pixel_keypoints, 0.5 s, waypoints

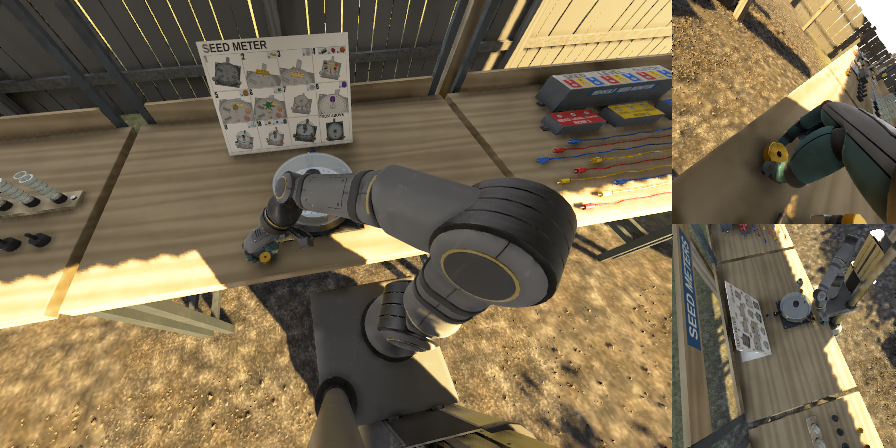R -171 81 544, -2 54 84, -94 28 -21, 11, tips 13 23 104, 13 57 105, 5 37 58. Base. Head -10 58. Camera 519, 0 -53 -85

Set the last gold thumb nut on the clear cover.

R413504473431542476424545480t501512497i502488497m500500496 B500500500
